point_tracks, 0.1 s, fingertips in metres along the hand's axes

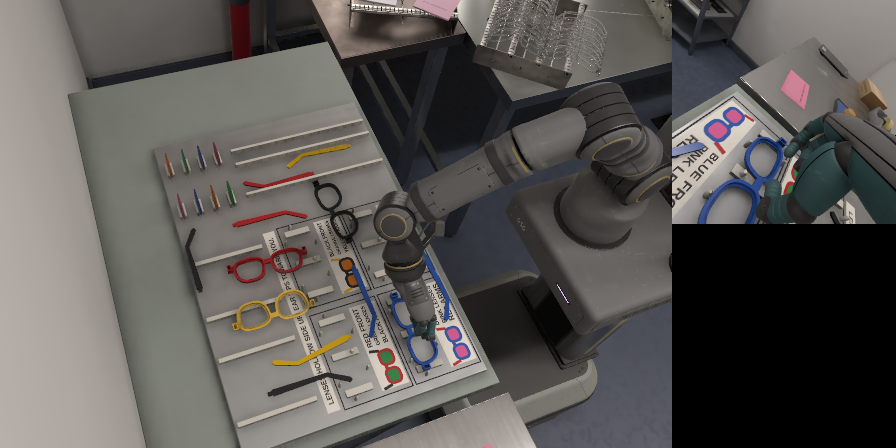R 137 165 1113, -2 50 87, 34 82 -46, 18, tips 14 18 91, 14 60 92, 5 37 62. Base. Camera 1088, 9 -52 -85
0: (425.0, 291.1, 1.009)
1: (411.1, 309.9, 1.122)
2: (419.8, 329.5, 1.105)
3 thumb: (0.014, 0.018, 0.091)
4 index: (0.014, 0.060, 0.092)
5 middle: (0.005, 0.037, 0.062)
base: (0.000, 0.000, 0.000)

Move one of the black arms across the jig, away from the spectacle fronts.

0: (426.1, 289.9, 1.004)
1: (412.0, 308.9, 1.117)
2: (420.8, 328.7, 1.099)
